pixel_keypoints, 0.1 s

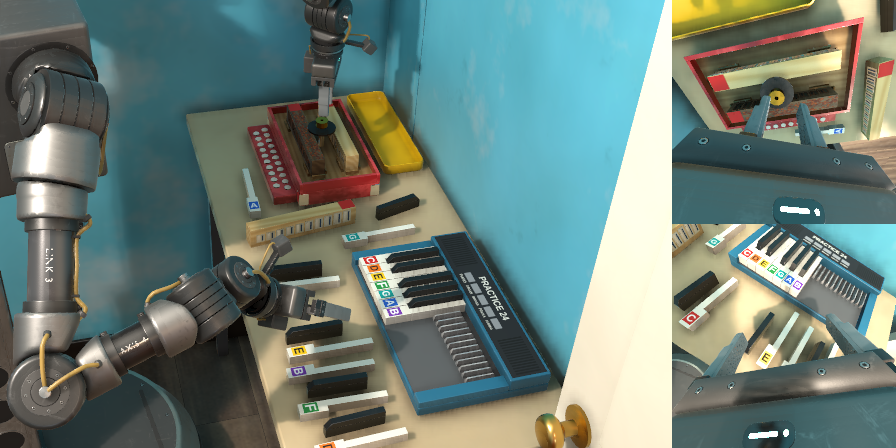R -34 139 1598, 60 22 77, 78 7 -63, 110. L -22 -248 2024, -4 78 62, -14 61 -78, 38. Base. Camera 1223, 4 -78 -62

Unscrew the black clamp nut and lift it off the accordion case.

R430607500 L487256511485342512488322510 B500500500
